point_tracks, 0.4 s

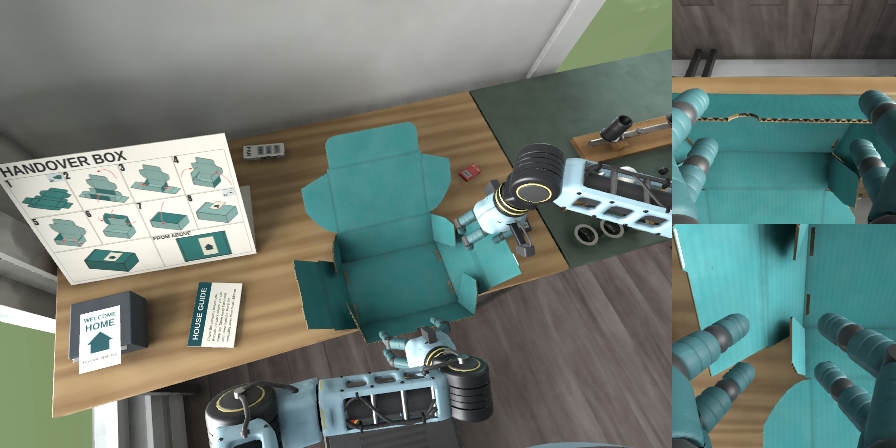R 288 20 730, -2 42 91, -96 23 -12, 41, tips 19 -29 131, 19 29 131, -19 29 131, -19 -29 131. L 152 225 728, -14 -1 99, -96 23 -13, 93, tips 18 54 131, 19 -55 131, -19 -55 131, -19 55 131. Base. Camera 1607, 2 -42 -91
0: (505.4, 205.4, 0.621)
1: (492.9, 229.4, 0.734)
2: (464.8, 236.6, 0.726)
3: (0.019, -0.029, 0.131)
4: (0.019, 0.029, 0.131)
5: (-0.019, 0.029, 0.131)
6: (-0.019, -0.029, 0.131)
10: (435.7, 358.7, 0.609)
11: (384.2, 343.4, 0.720)
12: (437.2, 328.2, 0.735)
13: (0.018, 0.054, 0.131)
14: (0.019, -0.055, 0.131)
15: (-0.019, -0.055, 0.131)
16: (-0.019, 0.055, 0.131)
base: (0.000, 0.000, 0.000)

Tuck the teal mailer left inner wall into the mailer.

0: (505.4, 205.4, 0.621)
1: (492.9, 229.4, 0.734)
2: (464.7, 236.7, 0.726)
6: (-0.019, -0.029, 0.132)
10: (421.6, 344.4, 0.671)
11: (376.4, 332.1, 0.782)
12: (425.4, 318.4, 0.797)
14: (0.019, -0.054, 0.131)
15: (-0.019, -0.054, 0.131)
